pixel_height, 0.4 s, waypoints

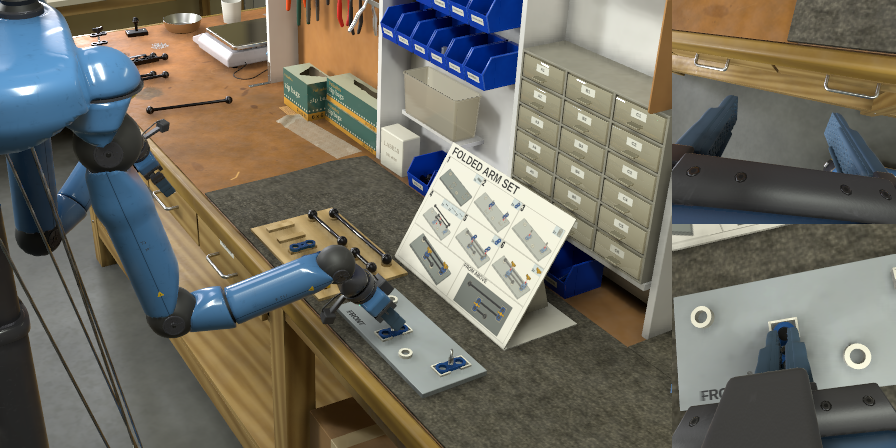R 119 1148 1665, 54 79 30, 48 0 -87, 9. L -443 1091 2212, 27 81 52, 52 33 -78, 94. Base. Camera 1192, 0 48 87, 100 0 0

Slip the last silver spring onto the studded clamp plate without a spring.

R394320044500500500513 L159177101 B500500500
